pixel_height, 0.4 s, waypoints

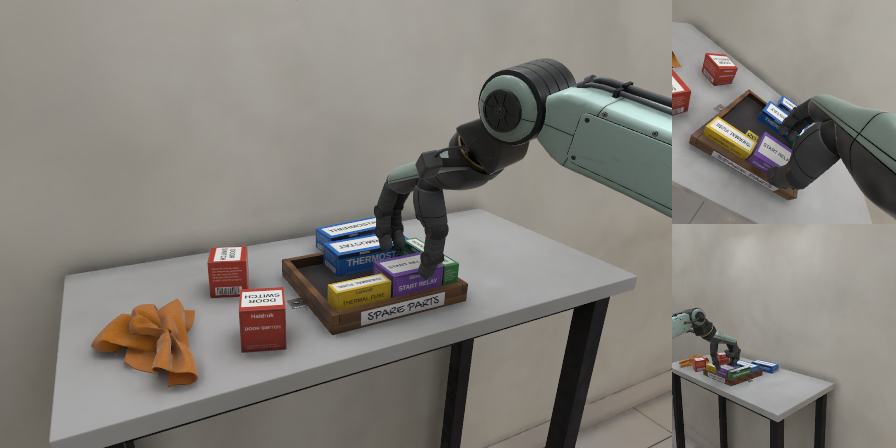R 102 261 606, -4 99 12, -43 -13 89, 61, tips 19 16 149, 31 96 150, 9 96 150, -13 48 79. Camera 339, 0 35 94, 100 -1 0

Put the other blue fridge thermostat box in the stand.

R396216112496496499503t500498500i500502500m500502500r500500500
